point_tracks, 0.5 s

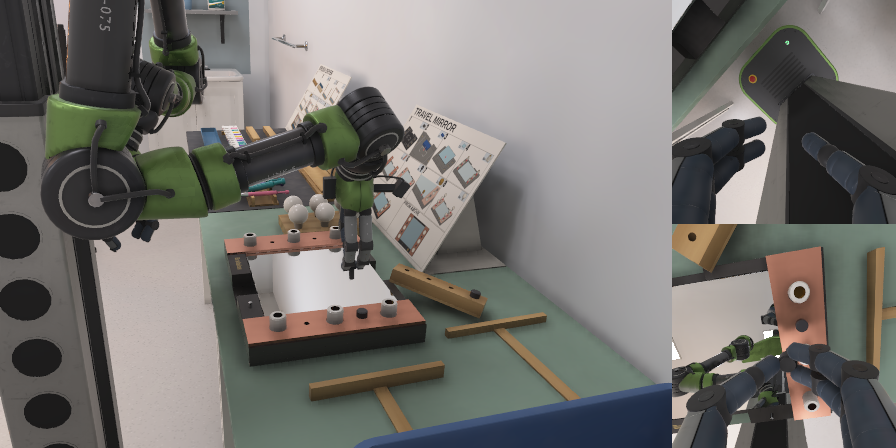R 24 53 881, -2 93 36, 21 35 -91, 7, tips 0 -12 145, 12 12 146, -12 13 146. L -329 19 885, 1 92 38, -54 32 -77, 33, tips 0 25 145, 12 -24 147, -12 -24 146. Base. Camera 505, 3 -93 -37
0: (352.5, 183.4, 0.838)
1: (348.4, 253.0, 0.893)
2: (352.4, 260.1, 0.868)
3: (0.000, -0.012, 0.145)
4: (0.012, 0.012, 0.146)
5: (-0.012, 0.013, 0.146)
10: (115.0, 161.8, 0.840)
11: (112.9, 240.8, 0.865)
12: (140.5, 229.5, 0.906)
13: (0.000, 0.025, 0.145)
14: (0.012, -0.024, 0.147)
15: (-0.012, -0.024, 0.146)
base: (0.000, 0.000, 0.000)

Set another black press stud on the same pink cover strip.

0: (305.6, 220.9, 0.810)
1: (304.0, 291.5, 0.862)
2: (306.9, 297.5, 0.844)
3: (0.000, -0.002, 0.141)
4: (0.012, 0.005, 0.144)
5: (-0.012, 0.004, 0.142)
10: (114.5, 161.8, 0.839)
11: (112.5, 240.9, 0.865)
12: (140.0, 229.6, 0.905)
14: (0.012, -0.025, 0.147)
